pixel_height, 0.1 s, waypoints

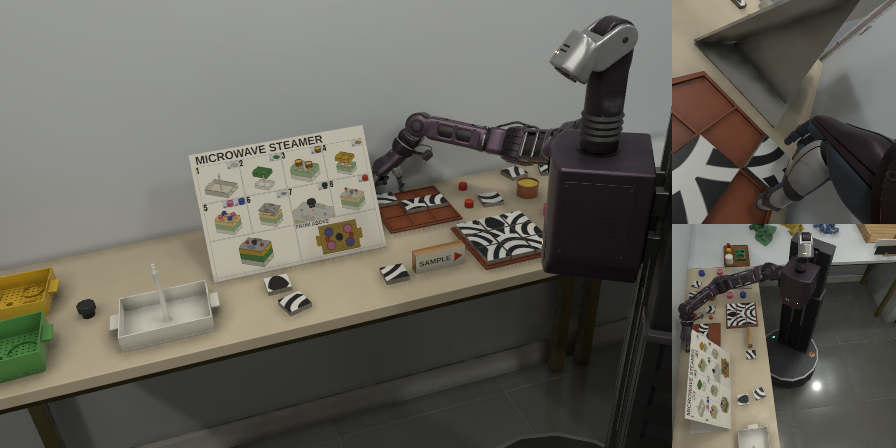R 70 812 1547, -2 99 12, -97 1 -25, 48, tips 13 -2 105, 12 80 105, 5 37 62, -8 34 56, -18 33 50. Base. Camera 853, -4 50 86, 100 8 0

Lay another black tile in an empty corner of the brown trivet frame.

R418176062506508500501t500500500i500500500m500500499r500500500l500500500 B500500500
